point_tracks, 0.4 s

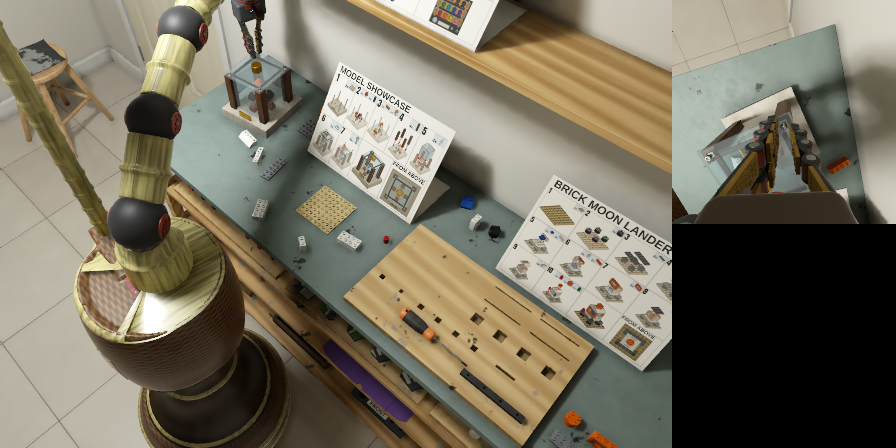R -260 -562 1777, 0 58 81, 85 -43 31, 15. Base. Camera 1298, -1 -59 -81
0: (249.0, 14.3, 1.680)
1: (249.0, 49.4, 1.772)
2: (258.7, 45.7, 1.783)
base: (0.000, 0.000, 0.000)

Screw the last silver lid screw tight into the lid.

0: (249.9, 12.8, 1.684)
1: (254.3, 49.7, 1.770)
2: (255.4, 42.9, 1.791)
